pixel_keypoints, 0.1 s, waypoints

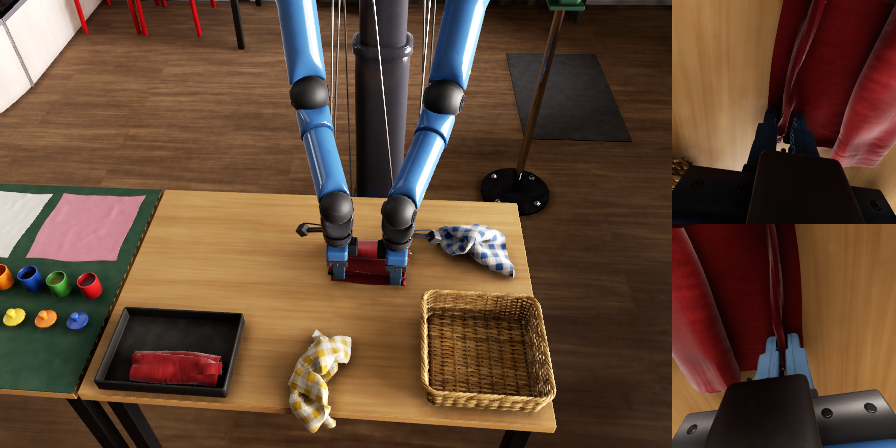R 9 120 1476, 4 70 71, -8 71 -70, 10. L 148 130 1461, 4 70 71, 10 -71 70, 18. Base. Camera 1156, -3 -70 -72

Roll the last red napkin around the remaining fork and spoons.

R501520504503563502502572506 L560527505558568503558580509 B500501500
